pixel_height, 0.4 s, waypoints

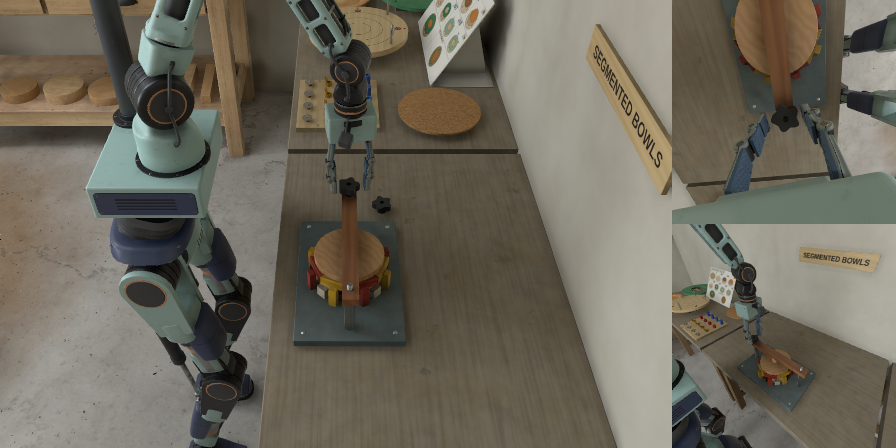R 27 875 1047, 1 100 0, -99 1 -14, 58. Base. Camera 1042, 0 69 72, 100 0 0

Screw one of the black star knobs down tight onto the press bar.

R349180167499394500500 B500500500
